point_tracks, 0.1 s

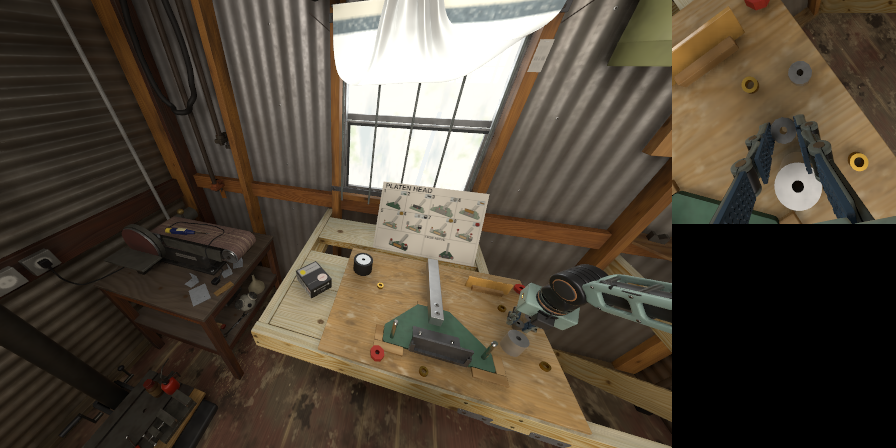R 542 292 661, 20 61 77, 80 35 -49, 27. Base. Camera 690, 0 -81 -58
0: (538.9, 309.1, 0.569)
1: (509.4, 317.6, 0.672)
2: (528.5, 326.5, 0.649)
base: (0.000, 0.000, 0.000)

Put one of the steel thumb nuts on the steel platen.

0: (531.9, 297.5, 0.557)
1: (503.8, 308.7, 0.659)
2: (519.4, 315.2, 0.641)
